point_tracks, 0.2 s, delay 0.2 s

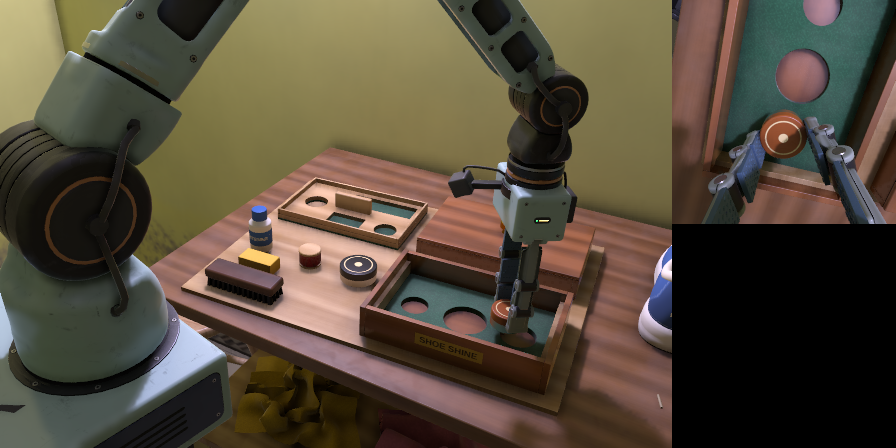R 228 104 850, 0 87 50, -5 -50 87, 44. Base. Camera 592, 0 -86 -50
0: (524.6, 223.0, 0.790)
1: (518.2, 318.5, 0.822)
2: (504.4, 288.6, 0.878)
base: (0.000, 0.000, 0.000)

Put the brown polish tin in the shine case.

0: (536.6, 225.0, 0.786)
1: (529.4, 318.6, 0.823)
2: (517.1, 293.0, 0.870)
